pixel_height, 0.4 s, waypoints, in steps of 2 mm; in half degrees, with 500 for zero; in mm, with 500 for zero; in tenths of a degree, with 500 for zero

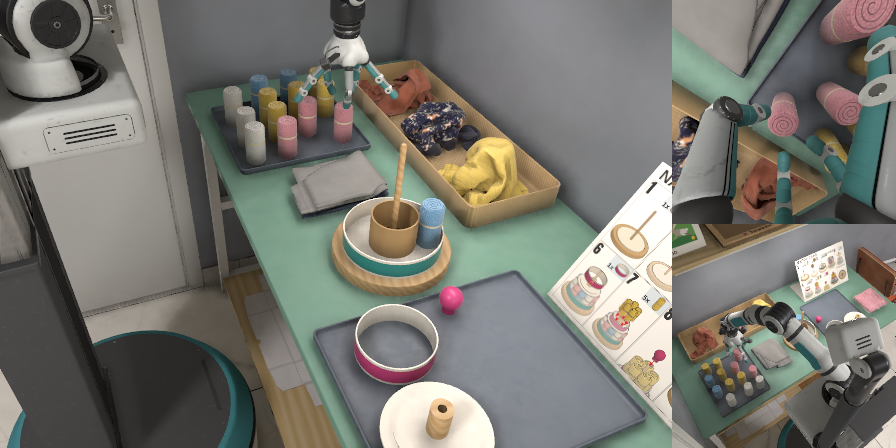R 41 666 1262, 0 100 0, -14 0 99, 60, tips 0 -38 146, 112 -36 129, 22 30 146, -22 30 147, -113 -37 129. Base. Camera 1574, 2 65 76, 100 -3 0

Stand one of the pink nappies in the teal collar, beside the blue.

R343100446500500500493t500504500i500500500m497496500r504496500l500500500 B500500500
